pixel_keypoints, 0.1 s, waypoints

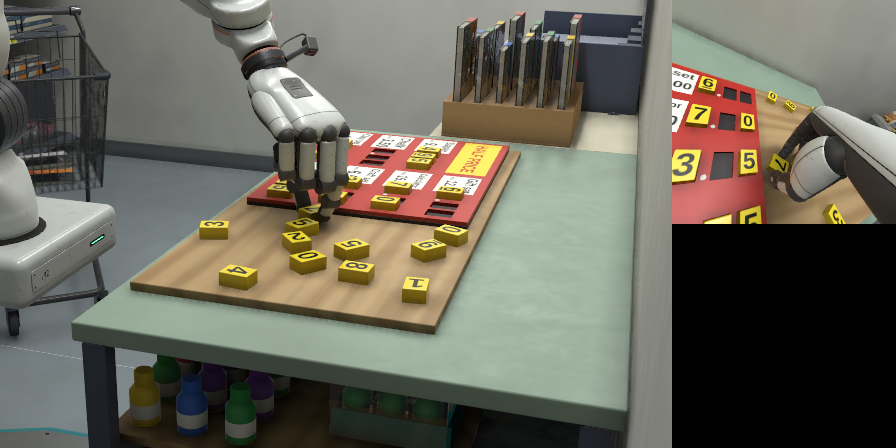R -30 -28 1375, 0 95 30, 65 23 -73, 11, tips 21 42 176, 22 88 178, 9 62 103, -14 57 92, -30 56 82. Base. Camera 1319, 2 -95 -33

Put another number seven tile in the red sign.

R477331497474454494483459500t501505499i501495498m500500495r500500496l501500497 B500500500
